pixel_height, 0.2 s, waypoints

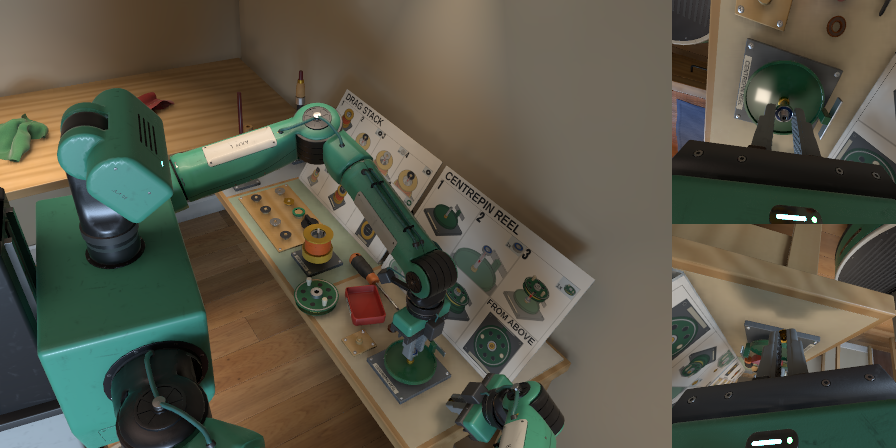R 283 900 589, -33 77 55, -62 27 -74, 8. L 212 879 697, 0 100 0, 78 -1 62, 21. Base. Camera 949, 4 63 77, 100 -6 0

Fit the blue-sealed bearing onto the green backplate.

R455402049500500500492 L413348068500521500479 B500500500
